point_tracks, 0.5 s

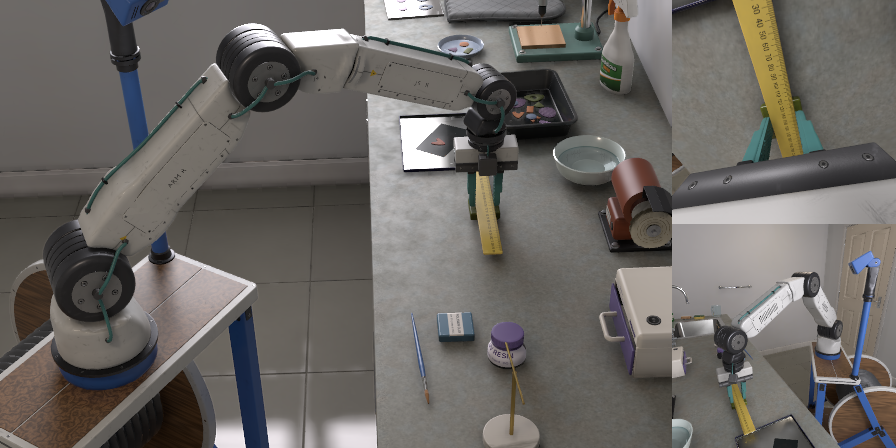R 274 -48 2072, 5 81 58, 100 -4 -4, 33. Camera 1209, -5 -81 -58
0: (484.9, 141.6, 2.002)
1: (468.9, 197.6, 2.073)
2: (497.8, 196.4, 2.071)

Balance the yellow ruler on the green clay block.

0: (484.7, 142.2, 2.003)
1: (465.8, 198.4, 2.073)
2: (500.7, 196.9, 2.071)
